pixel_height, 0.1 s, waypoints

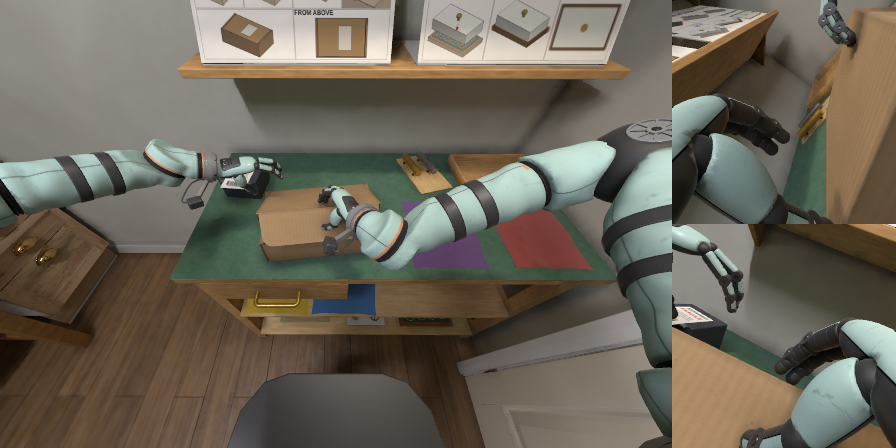R -26 378 329, -50 81 31, -9 -41 91, 49, tips 13 8 104, 18 69 105, 4 70 105. L -171 378 426, 42 87 26, -82 49 -29, 65, tips 13 0 105, 18 -78 105, 3 -78 105. Base. Head 0 43. Camera 537, 0 79 62, 100 0 0

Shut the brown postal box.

R323211158499500500497t498504501i500501500m500500500 L278177151504508522506t500503500i500497500m500497500 B500499500 E499500
